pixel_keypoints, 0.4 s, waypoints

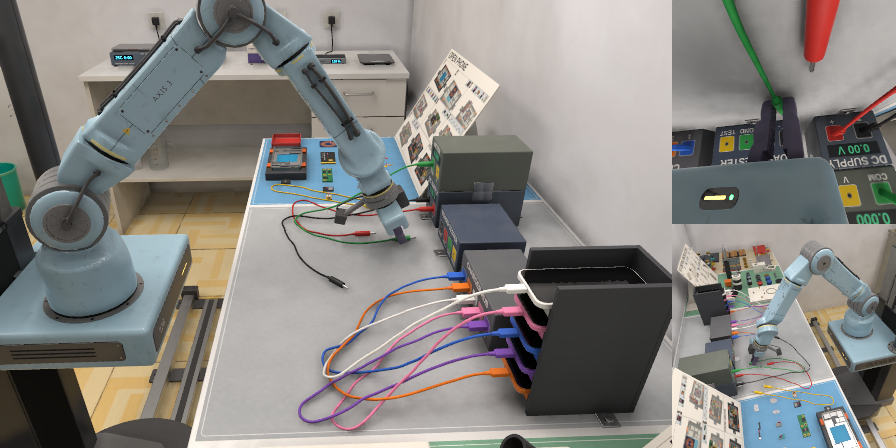R 127 20 1029, 42 76 50, -16 -48 86, 9. Base. Camera 532, 0 -87 -48

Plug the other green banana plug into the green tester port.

R551416436576499438574491432 B500500500
